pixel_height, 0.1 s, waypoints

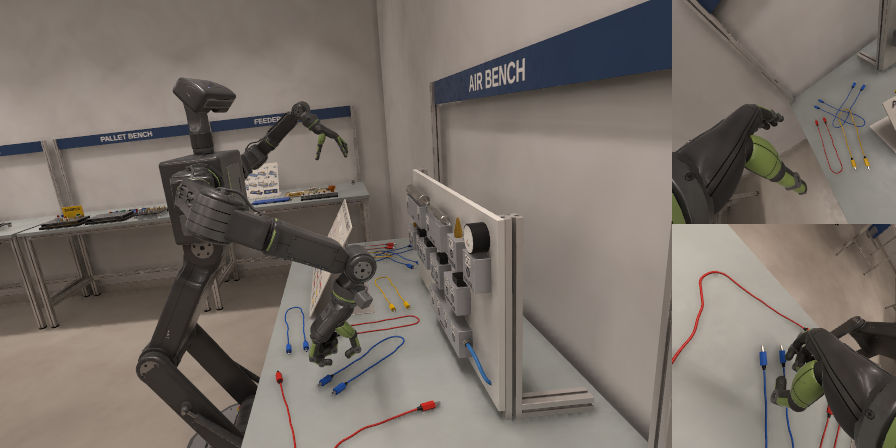R -46 502 754, 21 98 7, -97 21 -14, 16, tips 17 25 106, 17 69 108, 6 44 74, -10 40 66, -21 39 59. L -35 142 1676, -1 100 0, -100 -1 -2, 96, tips 15 12 123, 21 -106 124, 4 -106 125, -13 -107 122, -28 -104 102. Base. Camera 554, -3 25 97, 99 11 0

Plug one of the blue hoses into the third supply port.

R339361047498527510499t500500500i500500500m500500499r500500500l500500500 L330155412 B500500500
